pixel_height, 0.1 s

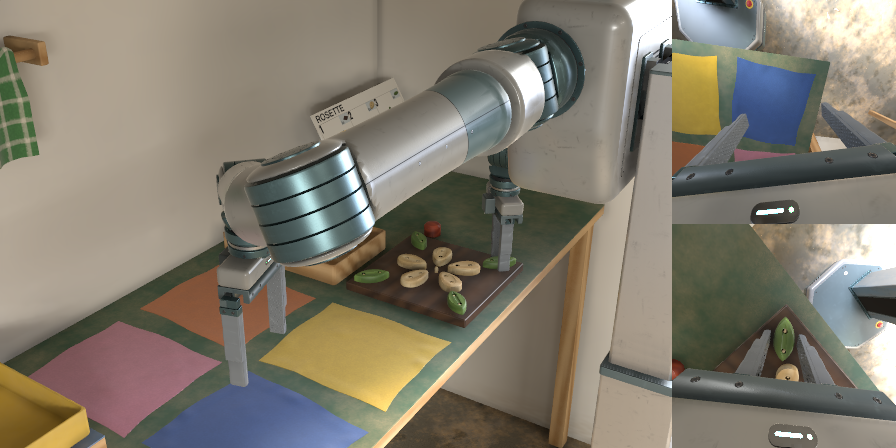R 348 853 1602, 0 100 0, 9 0 -100, 47. L -128 668 989, 0 100 0, -33 0 -94, 128. Base. Camera 890, -1 43 90, 100 2 0

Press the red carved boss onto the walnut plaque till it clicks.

R499254048 L258349222 B500500500
